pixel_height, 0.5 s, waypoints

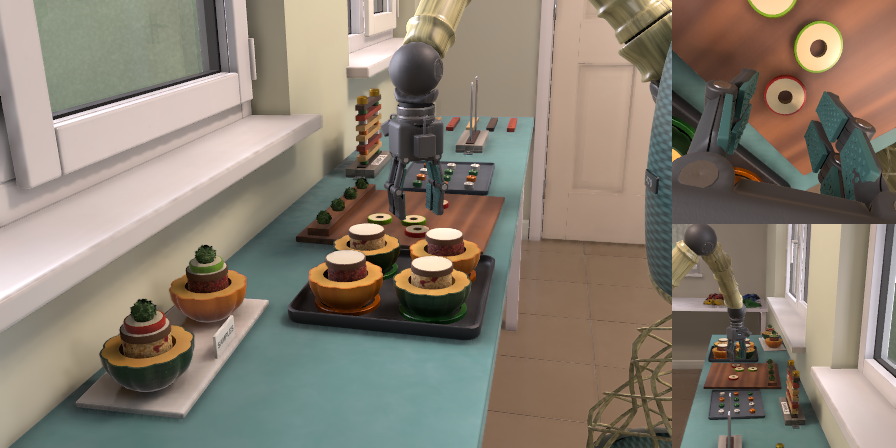R 125 365 1175, 0 100 0, 96 0 28, 56. Camera 431, -1 32 95, 100 4 0

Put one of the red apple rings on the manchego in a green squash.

R416222031
